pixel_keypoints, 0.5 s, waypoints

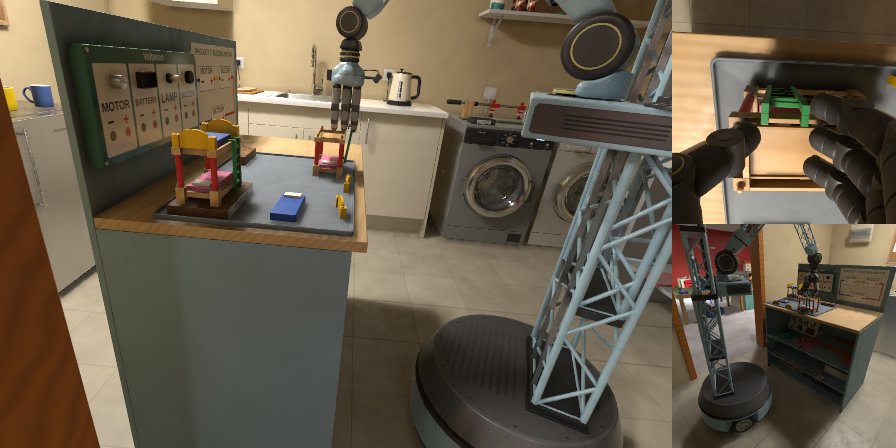R 27 -323 1161, -7 93 36, -5 35 -93, 40, tips 0 -32 176, 30 30 178, 0 32 179, -30 29 178. Base. Camera 1139, 8 -91 -40

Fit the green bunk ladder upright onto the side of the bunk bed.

R512278494509338498507341490t500499500i500500500m500500500r500501500
